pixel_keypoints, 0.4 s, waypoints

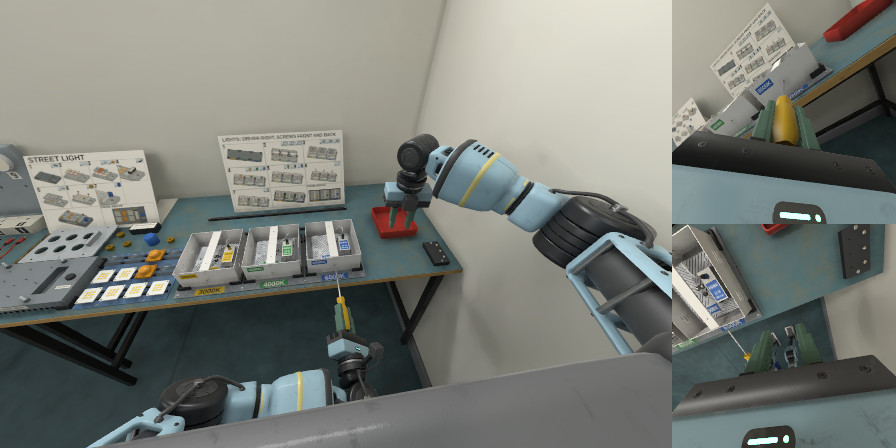R 181 -2 637, -1 75 66, 100 2 -1, 33. L 19 240 622, -14 -66 74, 63 52 58, 25. Base. Head -8 42. Camera 639, 0 -74 -67

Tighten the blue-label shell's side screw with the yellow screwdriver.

R572443501553497501571498502 L514698502510626482502628522 B501500500 E499499
